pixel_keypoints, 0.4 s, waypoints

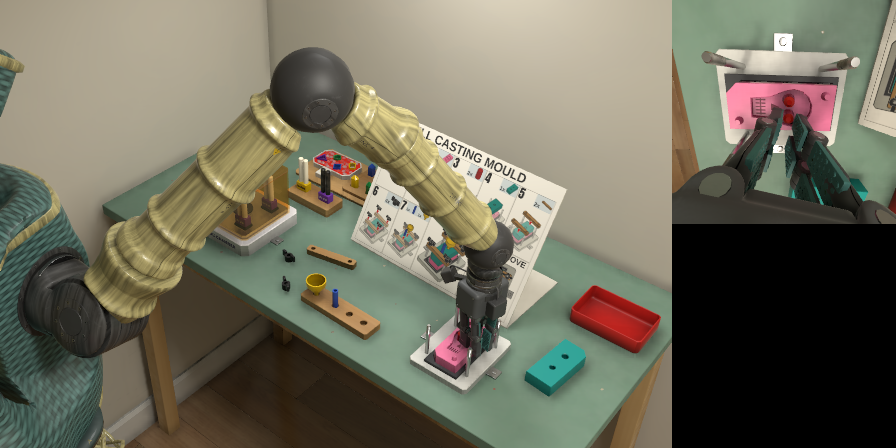R 264 218 1655, 0 79 61, 83 -35 45, 15. Base. Camera 1230, 0 -80 -60

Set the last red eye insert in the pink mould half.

R645595497629673495648659498 B500500500
